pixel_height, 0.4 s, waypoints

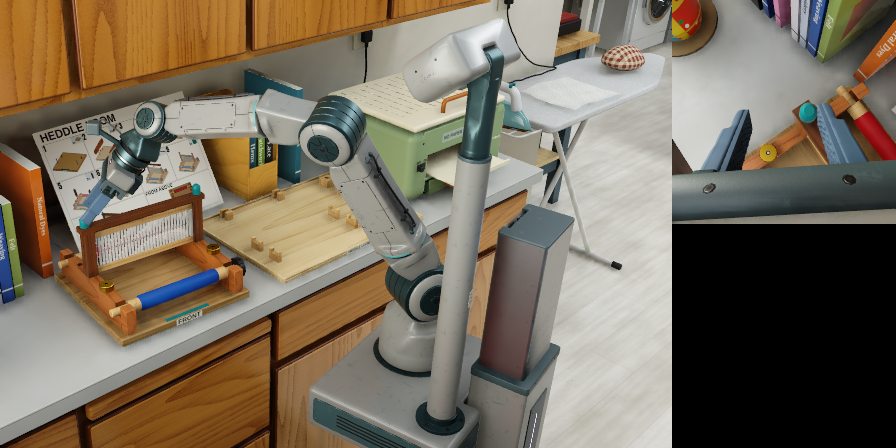R -439 780 1471, -61 78 -12, -19 0 98, 55. Base. Camera 1017, 2 47 88, 100 -5 0

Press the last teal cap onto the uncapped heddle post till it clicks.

R105207271500500499506 B500500500
